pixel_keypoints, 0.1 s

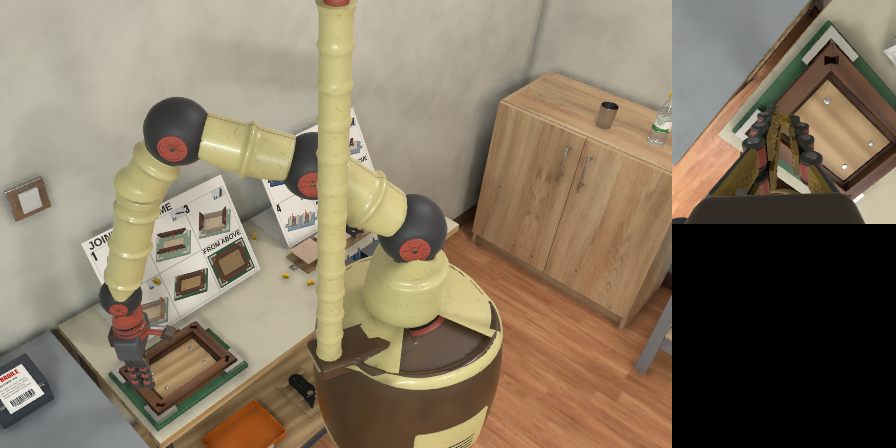R -435 349 1460, -3 75 67, 1 -67 75, 10. Base. Camera 1299, 3 -77 -64

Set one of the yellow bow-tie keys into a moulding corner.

R310698490319752493321740488
